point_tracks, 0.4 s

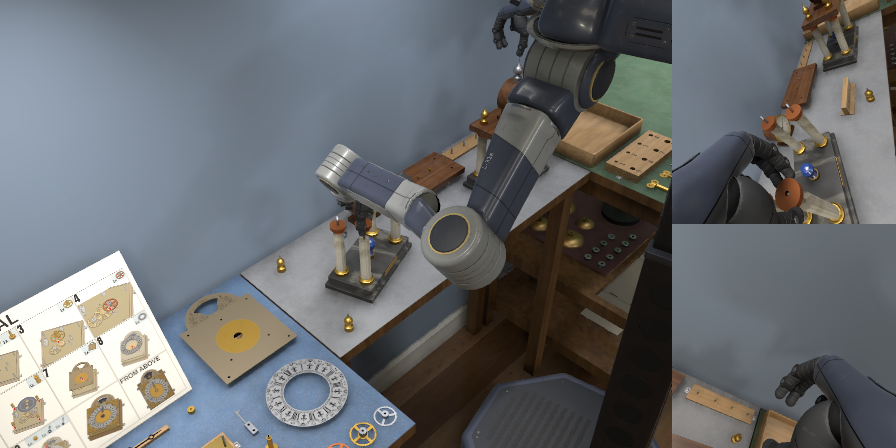R 420 -426 1664, 7 77 63, -54 -51 67, 42, tips 14 18 124, 24 75 125, 6 75 125, -10 40 66, -22 39 59. L 54 -3 1373, 6 77 64, -15 64 -75, 27, tips 15 -25 124, 24 -67 125, 6 -67 125, -10 -42 56, -22 -42 51. Base. Camera 1889, -7 -77 -63
0: (514.6, -3.0, 1.589)
1: (519.1, 50.2, 1.644)
2: (500.7, 41.5, 1.685)
3: (0.014, 0.018, 0.124)
4: (0.024, 0.075, 0.125)
5: (0.006, 0.075, 0.125)
6: (-0.010, 0.040, 0.066)
7: (-0.022, 0.039, 0.059)
10: (359.8, 172.3, 1.297)
11: (360.8, 229.2, 1.355)
12: (363.7, 214.1, 1.391)
13: (0.015, -0.025, 0.124)
14: (0.024, -0.067, 0.125)
15: (0.006, -0.067, 0.125)
16: (-0.010, -0.042, 0.056)
17: (-0.022, -0.042, 0.051)
base: (0.000, 0.000, 0.000)

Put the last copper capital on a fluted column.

0: (514.6, -3.0, 1.589)
1: (519.0, 50.1, 1.644)
2: (500.7, 41.5, 1.685)
3: (0.015, 0.018, 0.124)
6: (-0.010, 0.041, 0.065)
10: (360.2, 182.2, 1.311)
11: (361.7, 235.6, 1.376)
12: (363.6, 225.2, 1.400)
13: (0.017, -0.040, 0.120)
14: (0.023, -0.061, 0.124)
15: (0.006, -0.060, 0.123)
16: (-0.011, -0.042, 0.056)
